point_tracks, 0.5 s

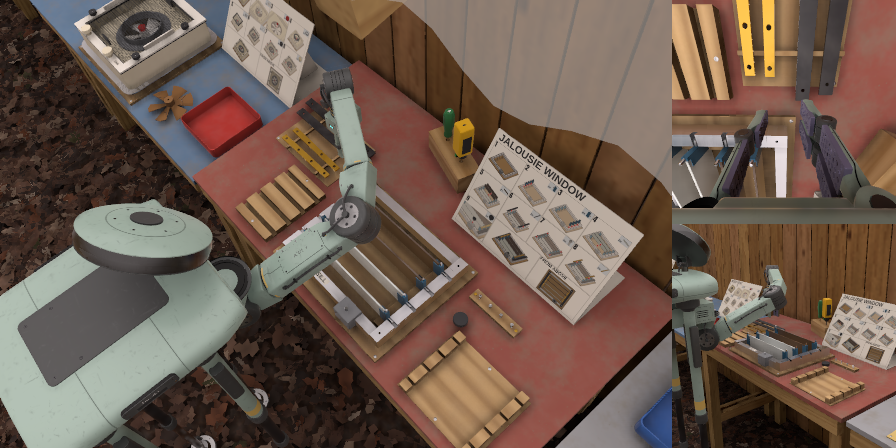R 34 -215 1772, 12 53 84, 77 -59 26, 39. Base. Camera 1520, -12 -52 -85
0: (342.6, 116.9, 1.671)
1: (339.1, 151.6, 1.764)
2: (355.2, 139.9, 1.780)
base: (0.000, 0.000, 0.000)

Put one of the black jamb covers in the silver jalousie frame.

0: (323.6, 94.3, 1.751)
1: (321.3, 128.4, 1.845)
2: (336.9, 117.3, 1.860)
